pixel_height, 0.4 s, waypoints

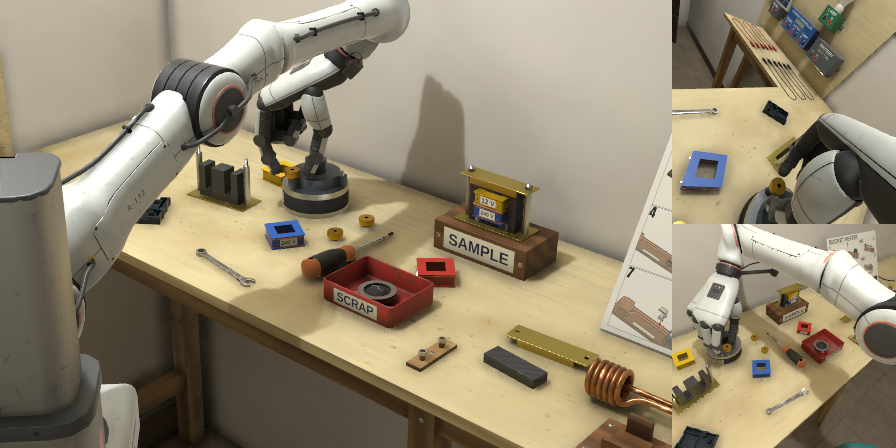R -69 712 1706, 0 100 1, -98 0 20, 18, tips 22 39 176, 22 94 178, 9 62 105, -14 56 93, -30 55 84. Base. Camera 799, 0 43 90, 100 -1 0

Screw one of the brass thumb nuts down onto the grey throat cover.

R291164086499500500494t500504500i500495500m500500501r499501501l501501500 B500500500
